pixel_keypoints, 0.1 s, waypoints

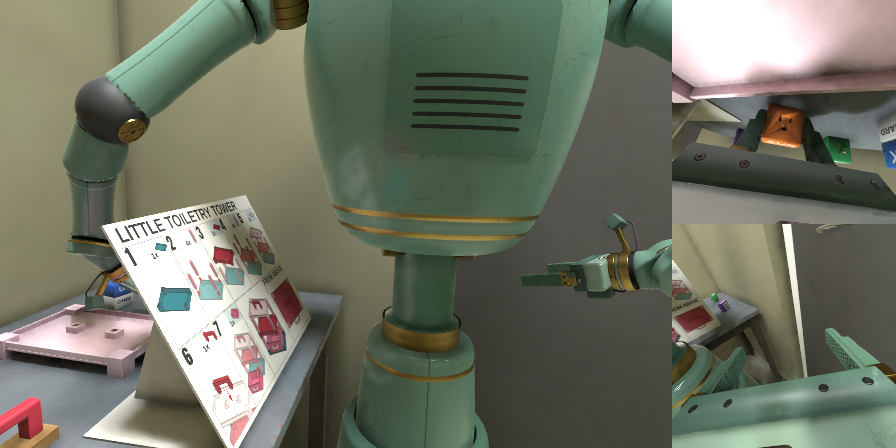R 403 98 786, -63 14 76, 76 -10 65, 110. L -364 174 865, 38 69 62, -78 -12 61, 48. Base. Camera 346, 4 -99 -16

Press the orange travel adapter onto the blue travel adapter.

R774569500689583500717565500 L291558499323605495337615503 B500500500
